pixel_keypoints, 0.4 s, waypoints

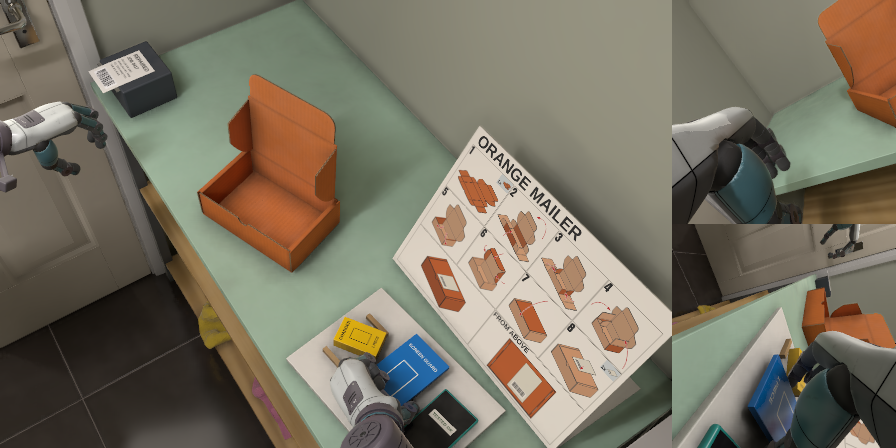R 80 254 1174, 50 7 86, -65 -62 43, 53, tips 21 8 153, 22 107 155, 8 54 93. L -463 -131 1370, 21 33 92, -59 79 -15, 45, tips 21 -25 153, 30 -90 154, 6 -91 155. Base. Camera 1932, 0 -58 -81

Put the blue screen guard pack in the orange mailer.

R514752501567765500534712502t500499500i499503500m500500500 L212348501239412501259374500t500501500i500500500m500499500 B500500500
